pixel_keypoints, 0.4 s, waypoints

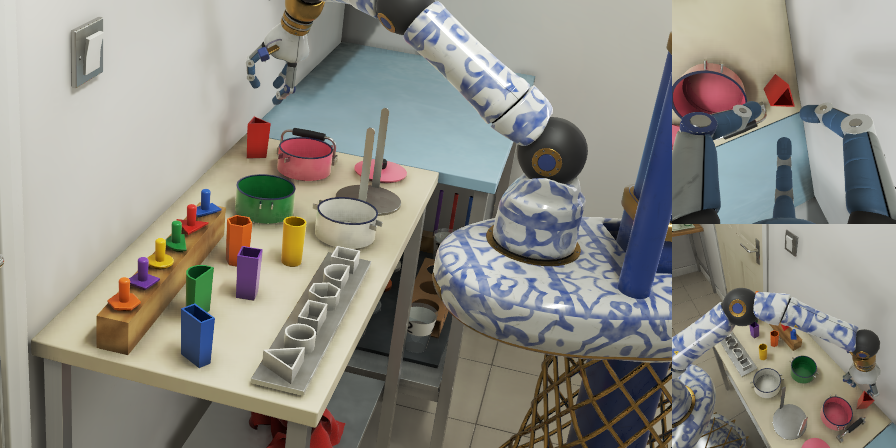R -134 -280 2143, -36 70 62, -43 -71 56, 45, tips 0 -36 146, 24 14 145, -24 14 145. Base. Camera 885, 10 -89 -44

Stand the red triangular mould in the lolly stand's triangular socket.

R439244517431328519418295520t500502501i505503502m495503502
